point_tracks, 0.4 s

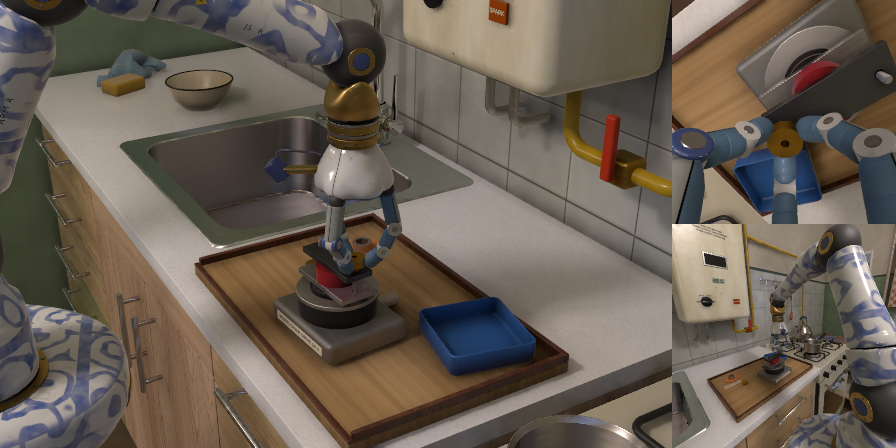R 23 39 1100, 2 90 44, 52 -38 76, 20, tips 0 -17 146, 16 9 146, -15 10 146. Base. Camera 660, -2 -90 -44
0: (352.6, 163.7, 1.047)
1: (345.0, 262.3, 1.084)
2: (361.9, 248.7, 1.115)
3: (0.000, -0.017, 0.146)
4: (0.016, 0.009, 0.146)
5: (-0.015, 0.010, 0.146)
base: (0.000, 0.000, 0.000)

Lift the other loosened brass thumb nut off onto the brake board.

0: (352.4, 163.3, 1.047)
1: (357.1, 259.6, 1.088)
2: (350.4, 250.4, 1.110)
3: (0.000, -0.005, 0.140)
4: (0.000, 0.000, 0.136)
5: (0.002, 0.000, 0.137)
